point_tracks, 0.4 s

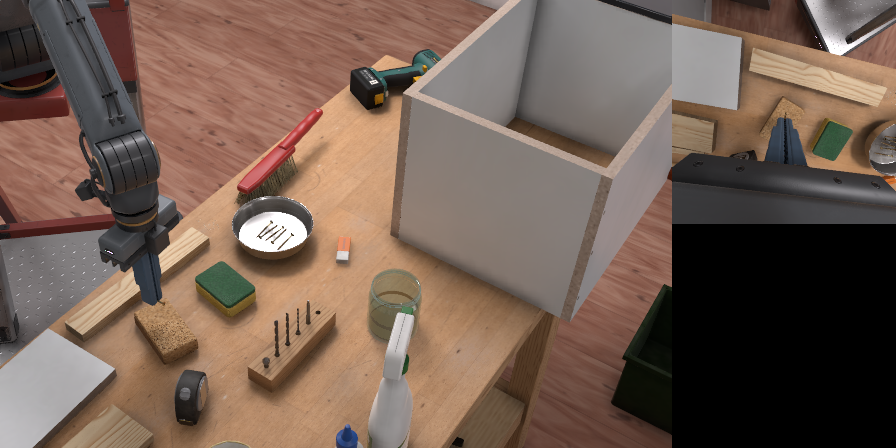R -299 114 1473, -1 73 68, 52 -58 63, 2. Camera 1186, 2 -73 -68
0: (140.5, 239.8, 1.391)
1: (146.1, 297.4, 1.466)
2: (155.0, 288.8, 1.480)

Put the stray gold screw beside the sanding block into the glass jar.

0: (176.8, 205.2, 1.354)
1: (185.2, 267.8, 1.426)
2: (193.5, 260.3, 1.438)
